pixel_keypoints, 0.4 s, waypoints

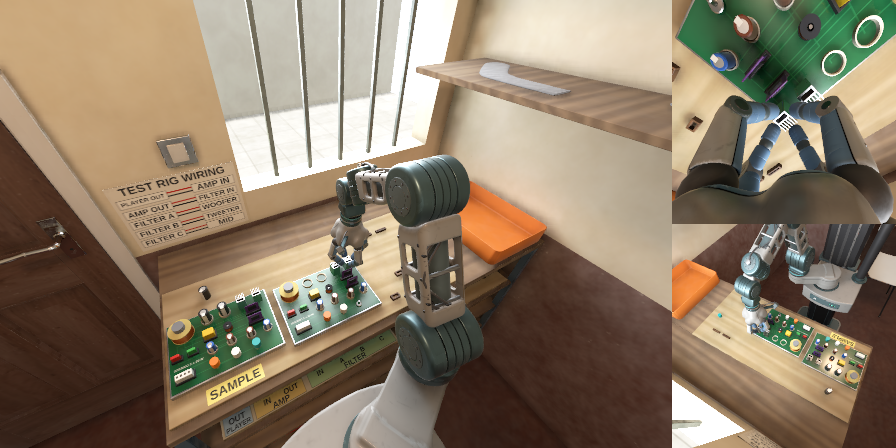R 38 108 859, -2 75 66, -46 -60 66, 26, tips 0 -22 157, 23 0 158, 0 23 158, -20 0 158. Base. Camera 713, 0 -76 -65

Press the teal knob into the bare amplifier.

R513499480516551478506533486t500499501i501500500m500501500r496500500 B500500500
